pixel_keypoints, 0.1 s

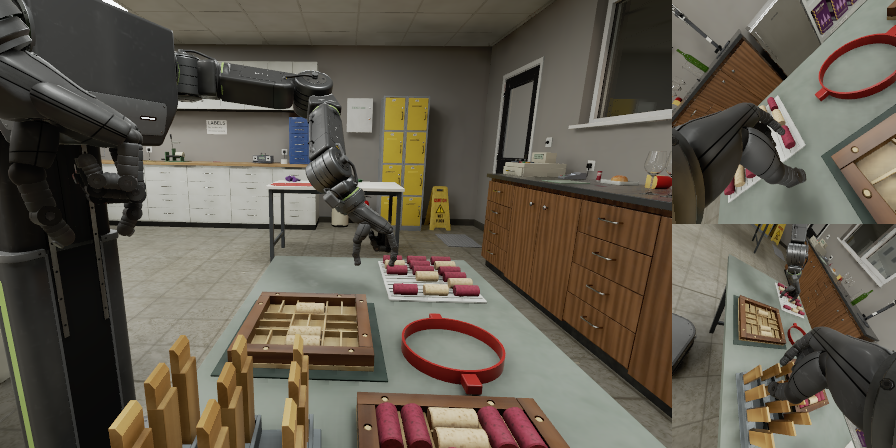R -183 2 259, -1 98 21, 64 -15 75, 15, tips 12 20 104, 13 60 105, 5 36 62, -9 34 55, -18 32 50. L 78 74 685, -2 98 21, -100 -3 1, 37, tips 12 -5 105, 12 -73 105, 6 -37 62, -8 -34 55, -18 -33 49. Base. Camera 301, 2 -98 -21

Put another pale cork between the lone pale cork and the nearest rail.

R237249501236507508283497494t500500500i500500500m500500500r500500500l501500499 L565461561547544558576545558t500501500i501500500m500500499r500500500l501500501 B500500500
